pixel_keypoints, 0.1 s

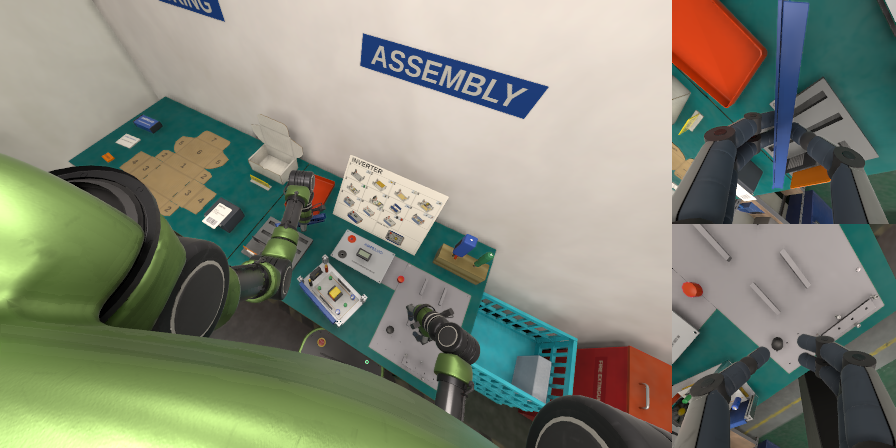R 259 331 807, 0 48 88, 38 81 -45, 30, tips 0 -24 145, 12 23 146, -12 23 147. L -144 -11 1011, -20 28 94, 20 95 -23, 8, tips 0 11 144, 12 -13 146, -12 -13 146. Base. Camera 1015, 0 -49 -87

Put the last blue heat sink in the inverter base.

R589641500573636503582663497t500500500i500500500m500500500 L474487485472508483470504481t500477488i500522489m500521489 B500500500
